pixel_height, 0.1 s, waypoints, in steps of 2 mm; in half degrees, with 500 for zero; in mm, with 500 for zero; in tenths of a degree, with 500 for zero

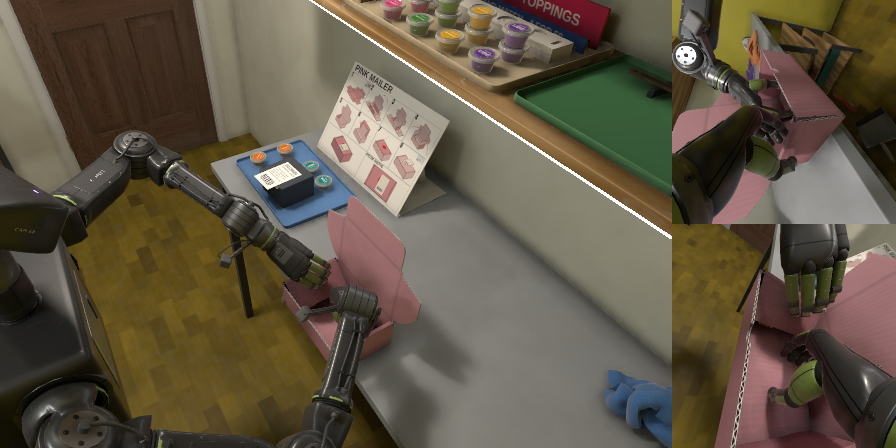R 14 957 698, 3 100 0, -18 0 98, 53, tips 15 14 125, 22 81 125, 4 81 125, -12 81 121, -27 83 109. L -51 909 803, 56 74 37, -54 -1 84, 32, tips 15 -24 124, 21 -74 126, 4 -69 125, -13 -70 122, -27 -72 109. Base. Camera 1775, 0 68 73, 100 0 0

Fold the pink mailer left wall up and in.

R340326403500499500501t497500499i500502500m500500500r500500500l500500500 L316276424499498500499t500500500i500503500m500499500l500500500 B500500501
